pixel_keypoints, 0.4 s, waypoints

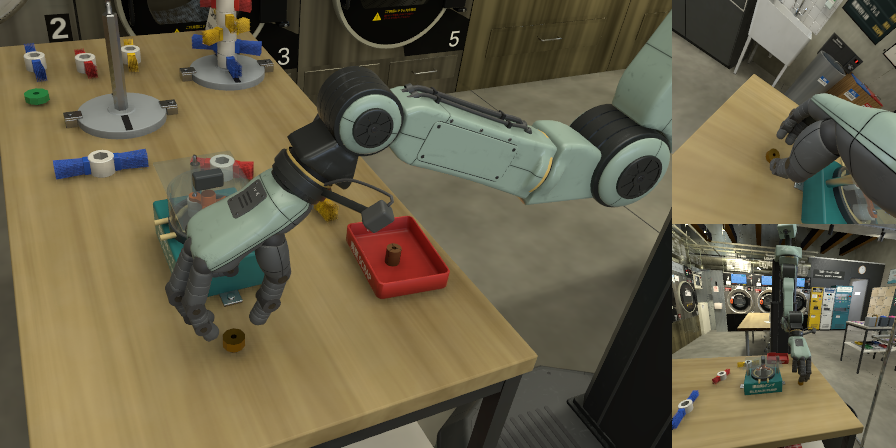R -112 100 717, -11 81 58, -93 11 -34, 36, tips 19 29 149, 30 84 150, 8 84 150, -13 49 80. Camera 567, 8 -80 -59

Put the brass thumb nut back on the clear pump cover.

R400536528424655526371669524t500500500i500500500m500500501r500500500
